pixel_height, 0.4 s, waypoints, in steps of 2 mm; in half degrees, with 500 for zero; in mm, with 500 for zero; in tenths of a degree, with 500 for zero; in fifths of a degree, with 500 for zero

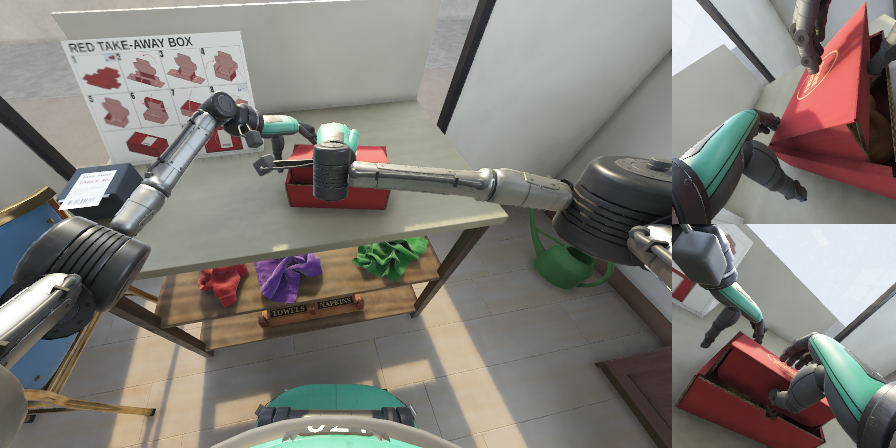R -12 346 447, 3 88 47, 3 -47 88, 47, tips 15 17 124, 21 79 126, 4 79 126, -12 80 121, -28 82 110. L -100 408 547, 21 97 14, -77 26 -58, 96, tips 15 12 123, 21 -106 124, 4 -107 125, -13 -107 122, -28 -105 102. Base. Head 0 45. Camera 1287, 0 79 62, 100 0 0

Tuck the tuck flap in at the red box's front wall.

R329166464487501502514t504492501i500507500m500507500r500507500l501506500 L297154440500501500498t500492502i502506502m500502500r500503500l500502501 B500500500
